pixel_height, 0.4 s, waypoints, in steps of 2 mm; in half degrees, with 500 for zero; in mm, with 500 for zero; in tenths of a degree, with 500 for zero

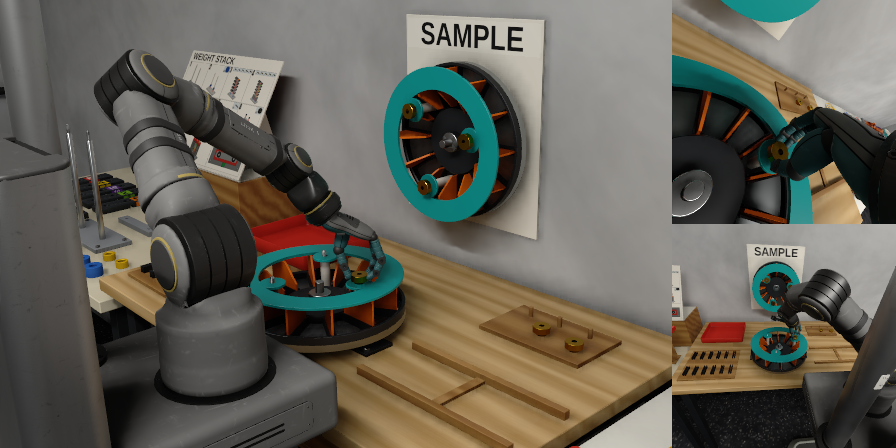R 16 517 1296, 0 100 1, 100 0 -5, 21, tips 7 23 103, 19 56 105, 3 58 105. Base. Camera 1430, -1 31 95, 100 4 0

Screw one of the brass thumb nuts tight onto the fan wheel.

R358272457499512501486t514528488i498482493m501489496 B500500500
